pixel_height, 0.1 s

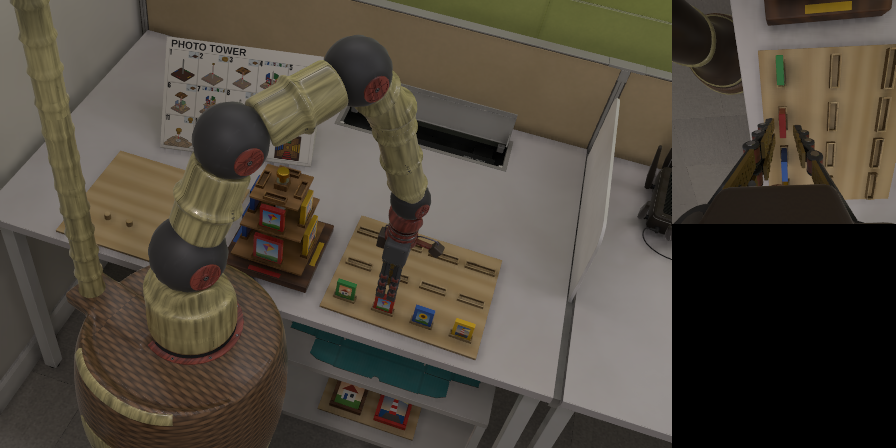R 249 1354 1087, -1 100 -1, 33 1 94, 30. Base. Camera 1454, 7 73 68, 100 -9 0

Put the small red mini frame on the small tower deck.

R387287090501500499500
